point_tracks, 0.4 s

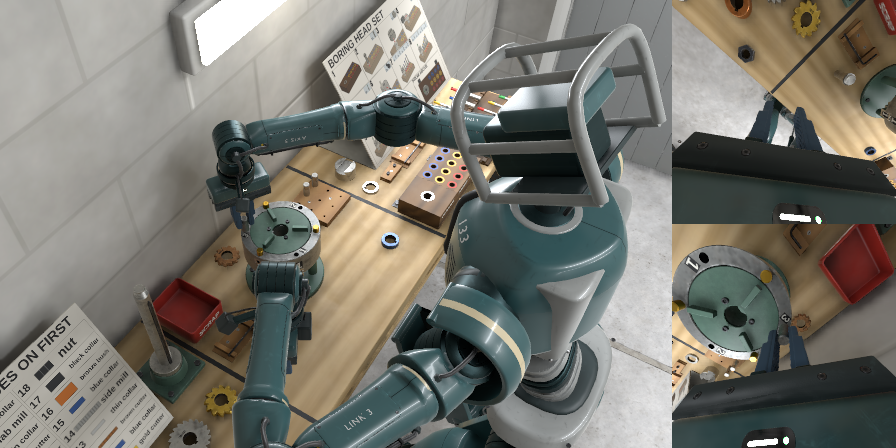R -182 -8 1388, 0 65 76, -90 33 -28, 14. L -82 220 1158, 0 65 76, 0 -76 65, 30. Base. Camera 1219, 0 -65 -76
0: (236.3, 176.5, 1.297)
1: (251.1, 216.0, 1.393)
2: (234.9, 221.7, 1.383)
10: (280.7, 316.3, 1.067)
11: (285.9, 343.1, 1.174)
12: (284.4, 369.6, 1.142)
base: (0.000, 0.000, 0.000)

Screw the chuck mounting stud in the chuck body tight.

0: (236.4, 176.5, 1.297)
1: (247.5, 220.6, 1.385)
2: (238.9, 217.0, 1.391)
10: (280.9, 316.3, 1.067)
11: (286.0, 343.1, 1.174)
12: (284.6, 369.6, 1.142)
